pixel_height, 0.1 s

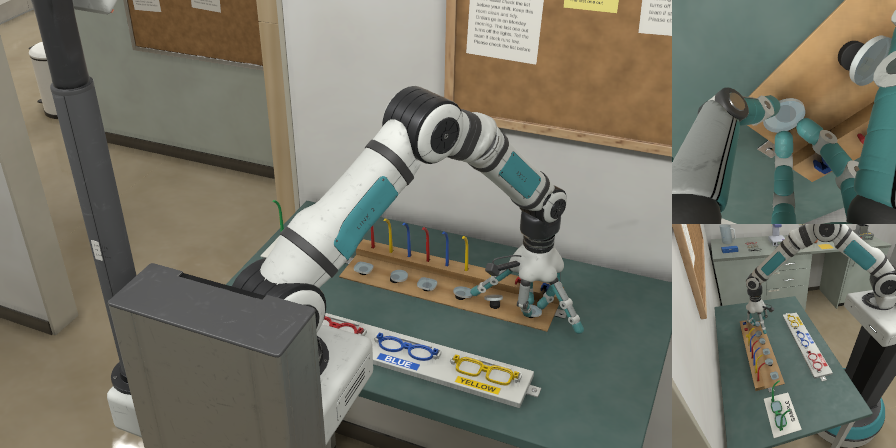R 346 1115 1364, 0 100 0, 58 0 82, 24, tips 0 -20 147, 112 -36 130, 12 16 147, -12 17 147, -113 -37 129. Base. Camera 1146, -3 55 84, 100 5 0

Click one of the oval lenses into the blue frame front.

R531304033500500500480t500505496i497501503m496495497r504495497l506502505
